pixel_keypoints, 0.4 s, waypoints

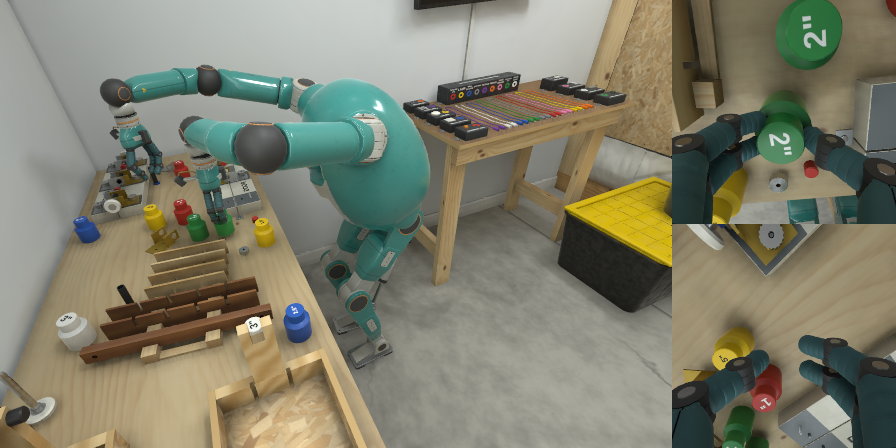R -568 -157 1063, 7 82 57, 29 -57 77, 24, tips 0 -21 146, 12 20 147, -12 20 147. L -321 -29 968, 6 82 57, -22 -55 81, 27, tips 0 22 145, 12 -22 146, -12 -23 146. Base. Camera 1443, -7 -82 -57

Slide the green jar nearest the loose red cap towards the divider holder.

R298365500310426503318418497t500500500i500500500m500500500 L366435493379488487378497499t500486495i500511496m500512496 B500500500
